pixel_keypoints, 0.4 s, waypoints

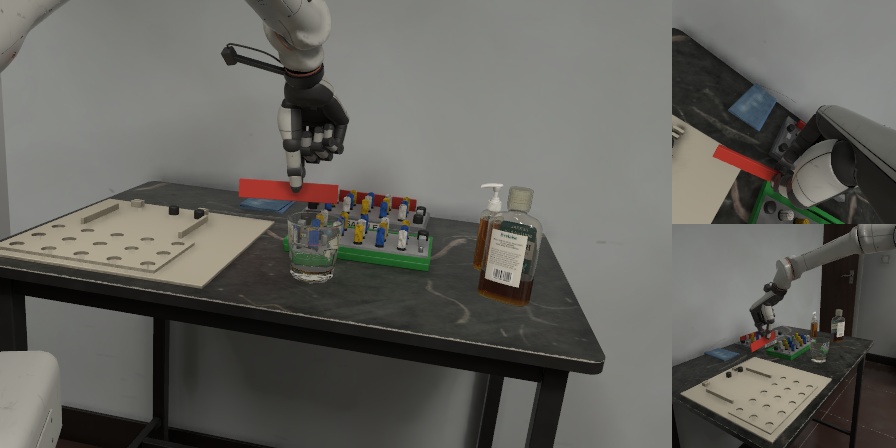R -68 -79 1108, -7 98 20, 22 -18 96, 0, tips 21 53 176, 23 74 179, 9 64 89, -14 60 80, -31 60 72. Base. Camera 1078, 9 -96 -27

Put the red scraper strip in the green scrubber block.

R521343489515445485517443486t502512496i503487495m500500500r500500500l500500500 B500500500
